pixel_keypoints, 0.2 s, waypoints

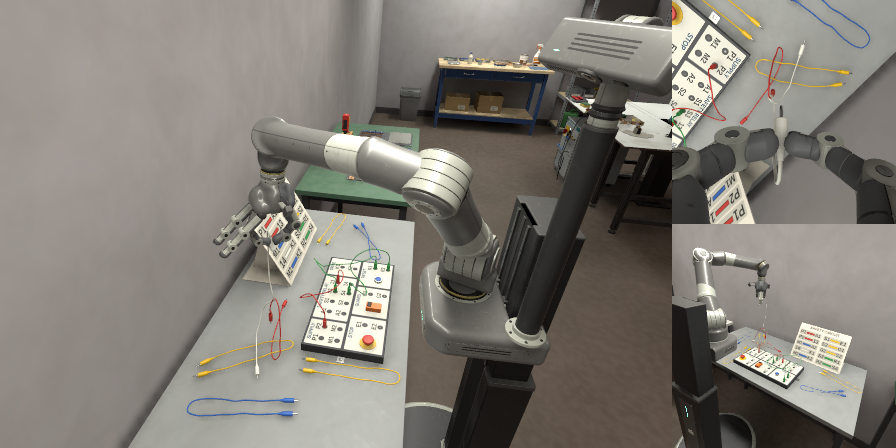R -169 49 1045, -10 87 48, -88 14 -45, 4, tips 0 -17 159, 30 126 156, 0 10 161, -30 126 156. Base. Camera 1844, 2 -86 -51

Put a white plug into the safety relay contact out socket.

R437437474437495485431498487t500513492i500500500m500480487r500500500
